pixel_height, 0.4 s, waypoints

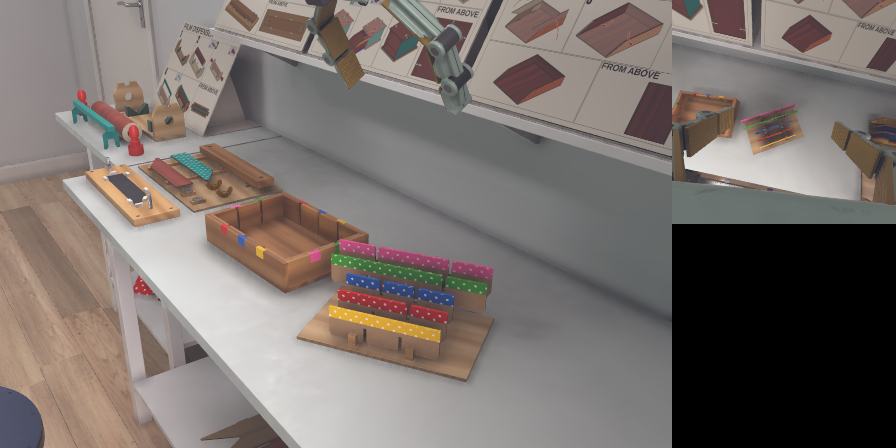R 84 208 855, 39 87 31, 63 0 -78, 176. Camera 584, 0 41 91, 100 1 0

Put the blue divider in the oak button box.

R400171272500500500501
